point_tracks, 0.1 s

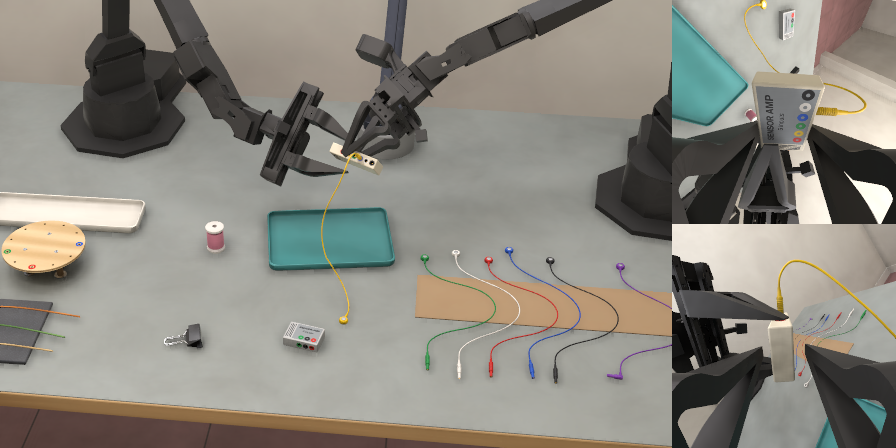R 15 -95 1505, 88 38 -29, -42 91 -6, 38. L 21 -102 1491, -75 66 6, -24 -18 -95, 39. Camera 1005, 1 -80 -60
0: (273.0, 125.5, 1.539)
1: (354.3, 137.4, 1.507)
2: (337.3, 174.4, 1.503)
10: (414.4, 92.9, 1.485)
11: (345.5, 144.7, 1.463)
12: (354.9, 155.3, 1.520)

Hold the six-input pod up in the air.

0: (279.7, 127.4, 1.536)
1: (361.2, 139.7, 1.503)
2: (343.9, 176.7, 1.500)
10: (414.3, 93.0, 1.485)
11: (346.2, 145.8, 1.468)
12: (354.0, 154.5, 1.515)
